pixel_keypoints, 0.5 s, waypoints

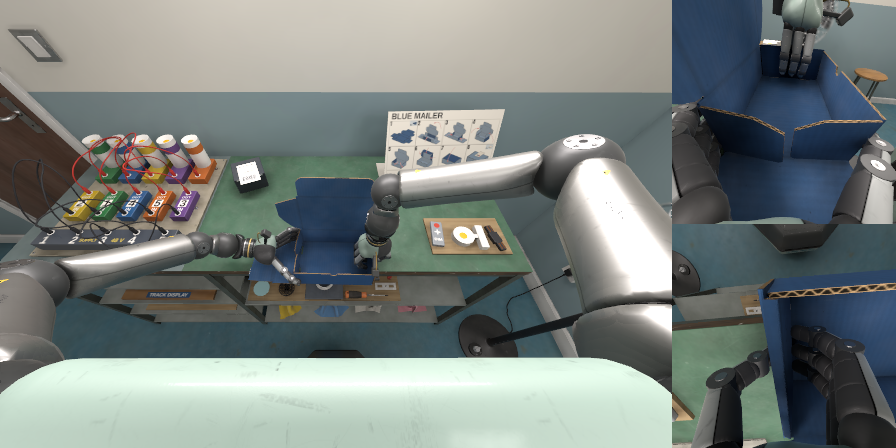R 109 114 715, 1 53 85, -100 -1 1, 12, tips 0 -14 141, 23 16 144, 0 16 144, -23 15 144. L -107 97 718, 97 14 21, 0 81 -58, 126, tips 0 93 133, 23 -87 138, 0 -82 141, -23 -79 143. Base. Head 0 54. Camera 681, 0 -58 -81

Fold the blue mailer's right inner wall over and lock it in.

R539526500537552500531552500t500517494i500490498m500489498r500488498 L428537500465576500469515500t500492505i500499500m500501501r500514505 B500500500
